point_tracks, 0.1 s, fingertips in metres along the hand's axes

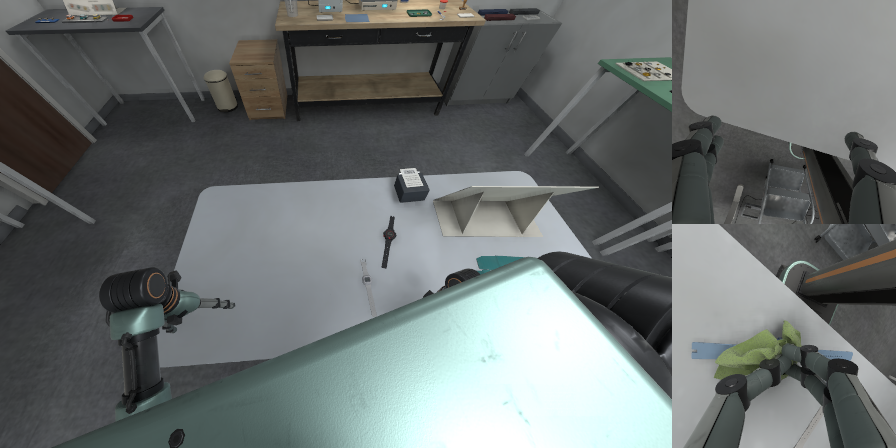R 275 320 738, -25 70 66, -68 36 -64, 0, tips 0 -1 144, 12 6 145, -12 8 148. L -362 245 604, 0 54 84, 94 -29 18, 126, tips 0 75 145, 12 -74 147, -12 -74 147. Base. Head -20 57. Camera 824, 0 -54 -84
0: (438.8, 303.4, 0.658)
1: (419.7, 318.4, 0.744)
2: (417.0, 322.2, 0.731)
3 thumb: (0.000, -0.001, 0.144)
4 index: (0.012, 0.006, 0.145)
5 middle: (-0.012, 0.008, 0.148)
10: (173.4, 303.3, 0.503)
11: (228.3, 304.3, 0.617)
12: (171.4, 324.0, 0.590)
13 thumb: (0.000, 0.075, 0.145)
14 index: (0.012, -0.074, 0.147)
15 middle: (-0.012, -0.074, 0.147)
base: (0.000, 0.000, 0.000)
head: (-0.349, 1.001)

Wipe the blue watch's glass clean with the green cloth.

0: (437.4, 302.0, 0.663)
1: (418.6, 317.1, 0.749)
2: (416.0, 320.9, 0.736)
3 thumb: (0.000, 0.030, 0.121)
4 index: (0.012, -0.016, 0.133)
5 middle: (-0.012, -0.022, 0.130)
10: (173.4, 303.2, 0.502)
11: (228.4, 304.3, 0.617)
12: (171.4, 324.0, 0.590)
